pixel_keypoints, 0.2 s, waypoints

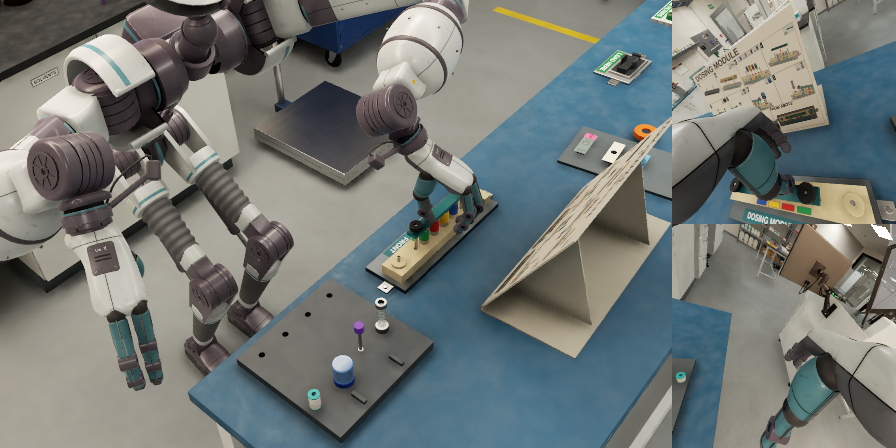R -269 153 1065, 7 72 69, 30 64 -71, 119, tips 21 -14 152, 30 130 154, 6 130 155. L 209 -9 1471, 5 73 68, -97 -13 22, 36, tips 18 -30 153, 34 -86 154, 9 -87 154. Base. Camera 1116, -7 -73 -68

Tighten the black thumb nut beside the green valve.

R282578500299612500312724500t500500500 L610432487594503487620507488t503500500i500500500
